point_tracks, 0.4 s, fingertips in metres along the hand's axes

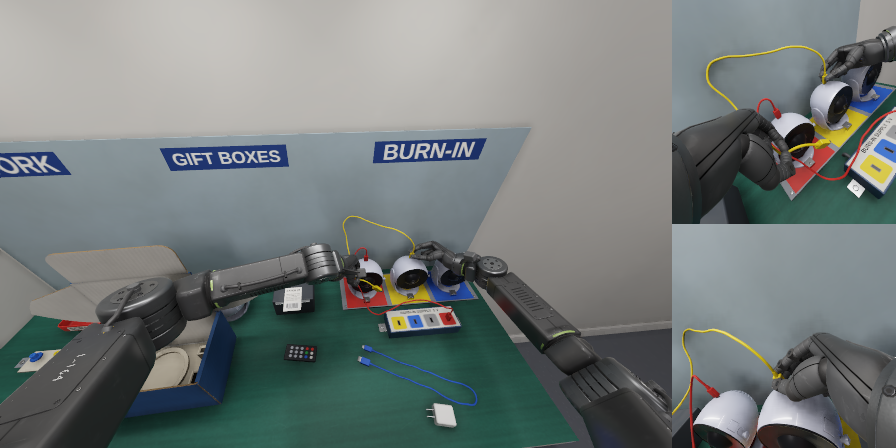R 243 95 701, -93 22 28, 6 -67 74, 2, tips 13 33 104, 20 47 106, 6 48 106, -9 36 47, -18 35 42. L 61 156 616, 37 77 52, -21 61 -76, 0, tips 14 -33 91, 16 -44 92, 6 -38 54, -9 -35 48, -18 -34 44. Base. Camera 1460, 0 -78 -63
0: (454.0, 246.0, 0.668)
1: (413.2, 256.2, 0.693)
2: (411.9, 250.9, 0.709)
3 thumb: (0.013, 0.033, 0.104)
4 index: (0.020, 0.047, 0.106)
5 middle: (0.006, 0.048, 0.106)
6 ring: (-0.009, 0.036, 0.047)
7 little: (-0.018, 0.035, 0.042)
10: (341.9, 248.6, 0.554)
11: (356.8, 282.6, 0.609)
12: (357.7, 276.7, 0.624)
13 thumb: (0.014, -0.033, 0.091)
14 index: (0.016, -0.044, 0.092)
15 middle: (0.006, -0.038, 0.054)
16 ring: (-0.009, -0.035, 0.048)
17 little: (-0.018, -0.034, 0.044)
base: (0.000, 0.000, 0.000)

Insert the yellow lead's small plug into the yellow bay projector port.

0: (454.1, 245.9, 0.666)
1: (413.4, 256.8, 0.690)
2: (411.7, 250.1, 0.710)
3 thumb: (0.014, 0.029, 0.104)
4 index: (0.020, 0.049, 0.106)
5 middle: (0.005, 0.050, 0.107)
6 ring: (-0.009, 0.036, 0.046)
10: (341.8, 248.7, 0.554)
11: (356.7, 282.7, 0.608)
12: (357.7, 276.8, 0.624)
13 thumb: (0.015, -0.038, 0.089)
14 index: (0.017, -0.040, 0.090)
17 little: (-0.018, -0.034, 0.045)
